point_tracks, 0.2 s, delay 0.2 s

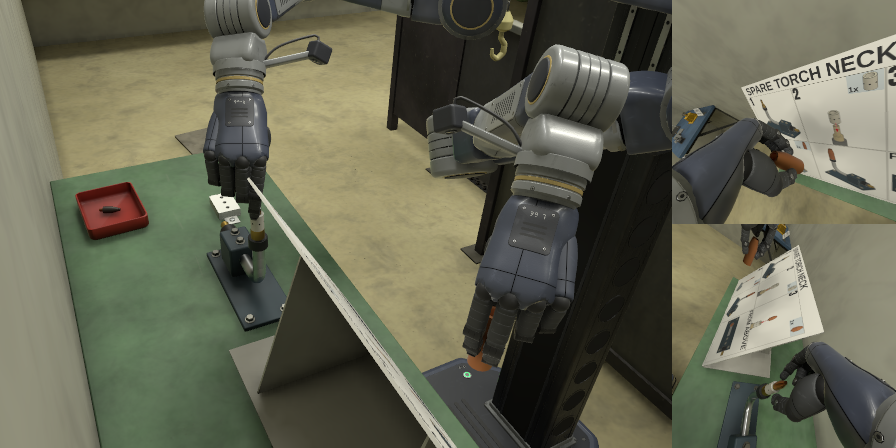R -106 -30 766, -3 81 58, 7 58 -81, 12, tips 14 27 124, 15 67 126, 7 43 74, -10 41 66, -21 39 60. L 144 106 554, -4 82 58, 40 -52 76, 17, tips 16 -29 124, 24 -61 126, 6 -61 126, -10 -43 56, -22 -42 51. Base. Camera 607, 4 -82 -58
0: (249.2, 115.9, 0.696)
1: (254.3, 193.7, 0.779)
2: (253.4, 207.3, 0.752)
3: (0.014, 0.027, 0.124)
4: (0.015, 0.067, 0.126)
5: (0.007, 0.043, 0.074)
6: (-0.010, 0.041, 0.066)
7: (-0.021, 0.039, 0.060)
10: (514.3, 232.9, 0.485)
11: (490.9, 322.7, 0.568)
12: (483.0, 348.3, 0.540)
13: (0.016, -0.029, 0.124)
14: (0.024, -0.061, 0.126)
15: (0.006, -0.061, 0.126)
16: (-0.010, -0.043, 0.056)
17: (-0.022, -0.042, 0.051)
base: (0.000, 0.000, 0.000)

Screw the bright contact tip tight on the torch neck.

0: (250.0, 116.2, 0.695)
1: (246.3, 196.3, 0.772)
2: (263.5, 205.5, 0.756)
3: (0.015, 0.027, 0.124)
4: (0.015, 0.067, 0.125)
5: (0.006, 0.043, 0.073)
6: (-0.010, 0.041, 0.065)
7: (-0.021, 0.039, 0.059)
10: (514.6, 232.3, 0.484)
11: (489.7, 327.3, 0.562)
12: (485.0, 342.5, 0.545)
13: (0.017, -0.045, 0.120)
14: (0.022, -0.052, 0.123)
15: (0.006, -0.054, 0.123)
16: (-0.010, -0.044, 0.056)
